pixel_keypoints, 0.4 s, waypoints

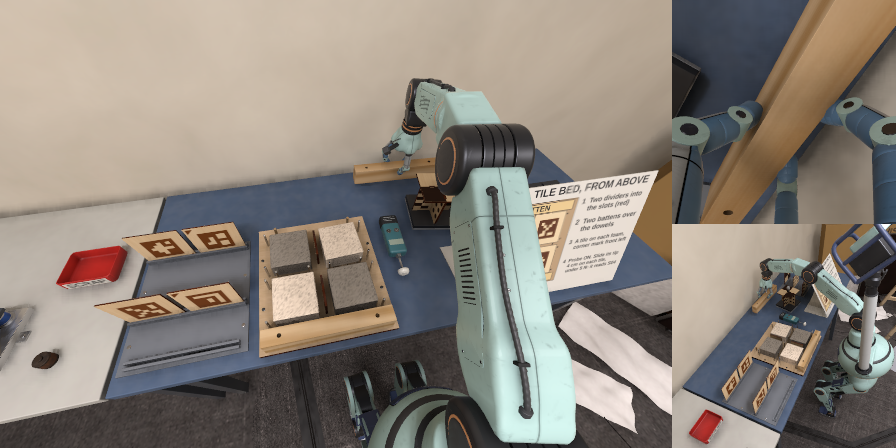R 214 -203 837, -3 49 87, -13 -87 48, 48, tips 0 -26 149, 29 19 148, -28 20 148. Base. Head -12 53. Camera 627, 0 -61 -79

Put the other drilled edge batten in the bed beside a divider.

R555354432548409444544392438t500529486i489479493m510480494 E499500
